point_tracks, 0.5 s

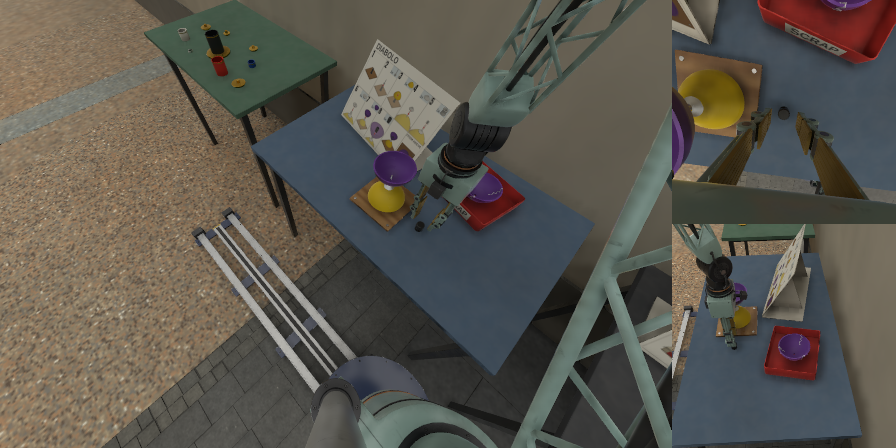R 275 -20 791, 0 49 87, 70 62 -35, 50. Camera 758, 0 -48 -88
0: (438.0, 193.4, 0.686)
1: (415.0, 209.6, 0.803)
2: (433.7, 223.5, 0.778)

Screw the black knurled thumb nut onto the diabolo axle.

0: (435.6, 197.4, 0.702)
1: (413.5, 212.4, 0.819)
2: (431.7, 226.2, 0.795)
